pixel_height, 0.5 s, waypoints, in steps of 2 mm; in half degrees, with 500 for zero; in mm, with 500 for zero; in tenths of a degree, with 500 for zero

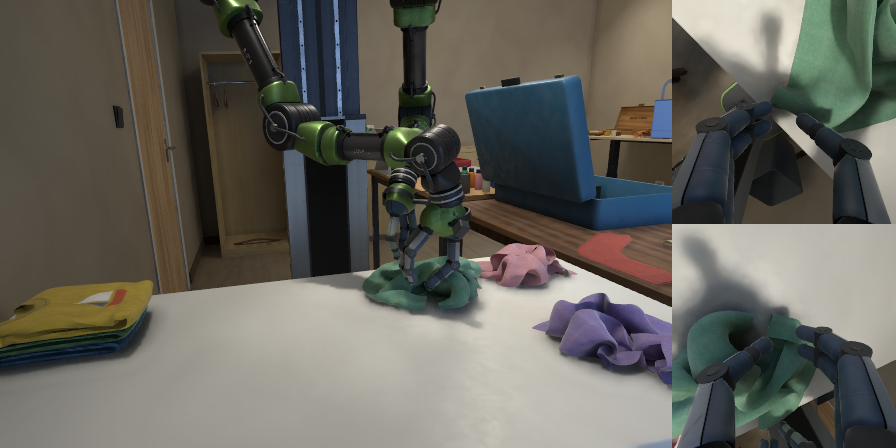R 148 292 746, -37 93 -8, -90 -38 -20, 26, tips 0 -22 146, 12 21 147, -12 21 147. L 136 296 938, 0 100 0, -54 0 -84, 26, tips 0 22 146, 12 -21 147, -12 -21 146. Base. Camera 1149, -1 24 97, 100 4 0

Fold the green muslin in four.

R426281425495520518499t500500500i500500500m500500500 L398253421500499500500t500500500i500501500 B500500500
